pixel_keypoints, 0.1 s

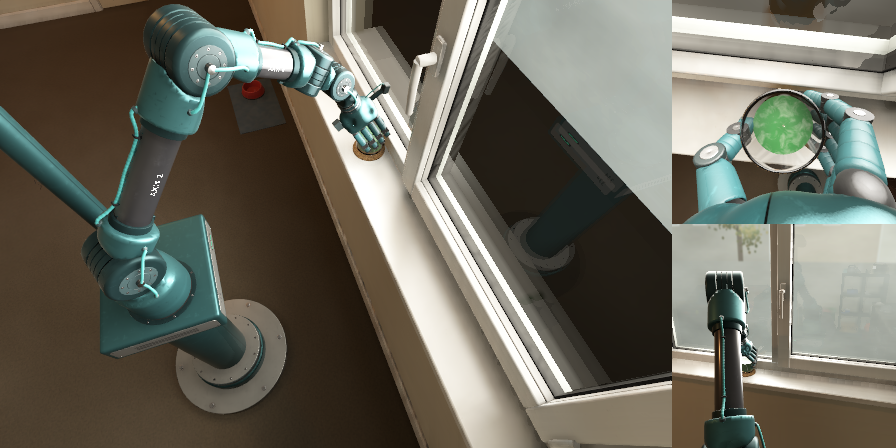R 101 -268 1057, 42 27 86, 44 77 -46, 71, tips 0 -47 144, 35 29 146, 12 42 147, -12 43 147, -35 35 146. Camera 851, -1 -50 -86

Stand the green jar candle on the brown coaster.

R518332508527353504539378511t500537491i500493499m500478497r500478497l500485497
